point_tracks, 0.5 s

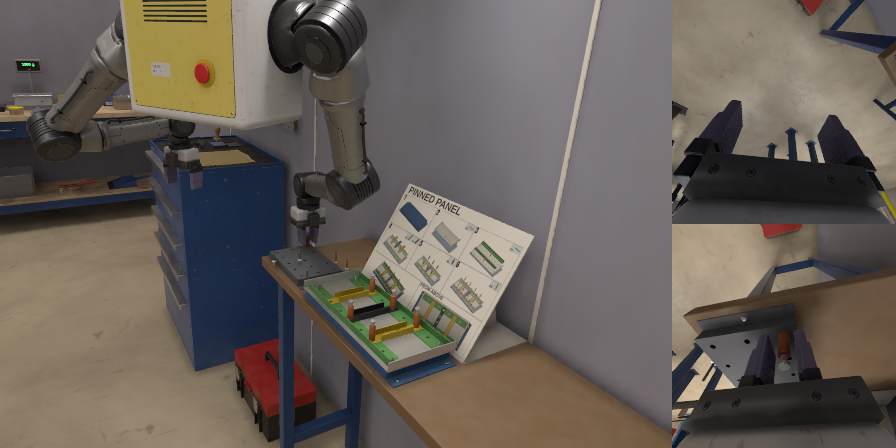R -87 45 1502, -3 93 35, 88 -14 46, 26. L -458 -128 1477, -3 94 35, 85 21 -48, 94. Base. Camera 625, 3 -94 -35
0: (307.3, 200.4, 1.460)
1: (299.8, 238.8, 1.491)
2: (313.5, 236.5, 1.513)
10: (179.6, 140.9, 1.434)
11: (196.4, 183.7, 1.449)
12: (169.6, 177.4, 1.504)
base: (0.000, 0.000, 0.000)

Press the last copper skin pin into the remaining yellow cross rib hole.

0: (306.9, 200.4, 1.460)
1: (303.6, 238.2, 1.498)
2: (309.6, 237.1, 1.507)
10: (179.5, 140.8, 1.434)
11: (196.3, 183.7, 1.449)
12: (169.6, 177.3, 1.504)
